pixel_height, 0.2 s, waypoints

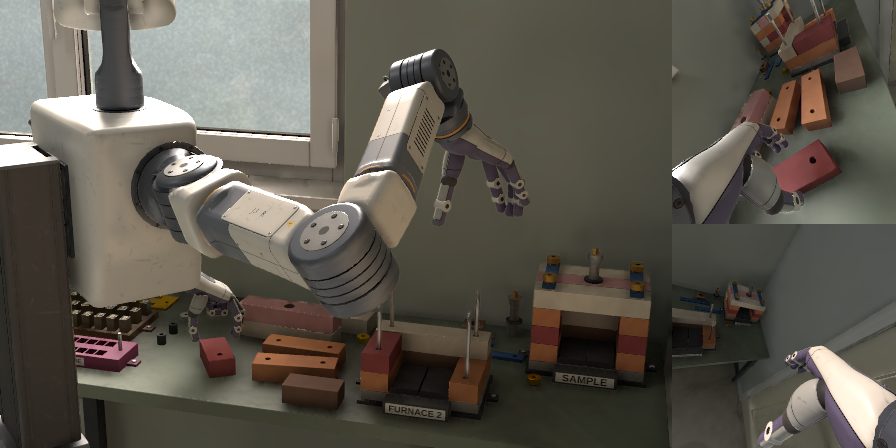R 194 405 1356, 0 100 0, 85 0 53, 96, tips 15 -12 123, 21 106 124, 4 106 125, -13 107 122, -28 104 102. L -242 827 1890, 0 100 0, -95 0 -32, 67, tips 15 -6 124, 24 -88 126, 6 -88 125, -10 -40 66, -21 -40 59. Base. Camera 896, 0 30 95, 100 0 0

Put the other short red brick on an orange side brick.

R471210491t500500500 L215335063500500500501t499500500i500500500m500500500r500500500l500500500 B500500500
